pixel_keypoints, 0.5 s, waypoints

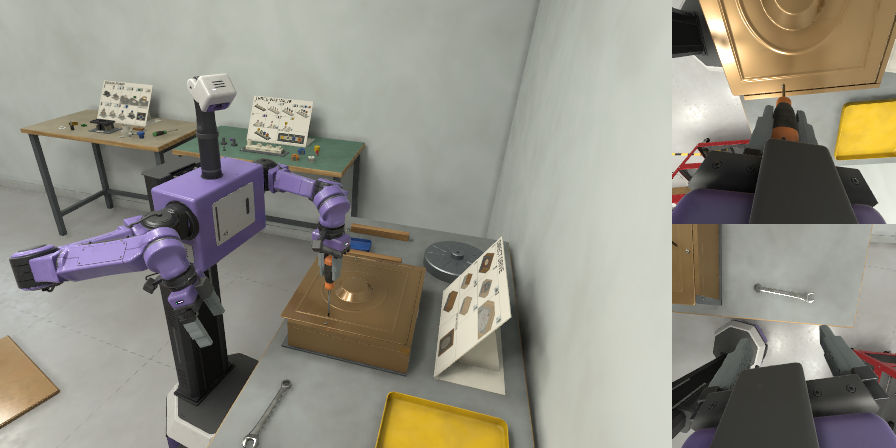R -281 227 969, 34 83 44, -3 47 -88, 94. L -16 133 1182, -3 88 47, 84 27 -47, 30. Base. Camera 941, 3 -88 -47

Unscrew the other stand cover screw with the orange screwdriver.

R349587500382622503368677497 L491520496494578502487575489 B500500500
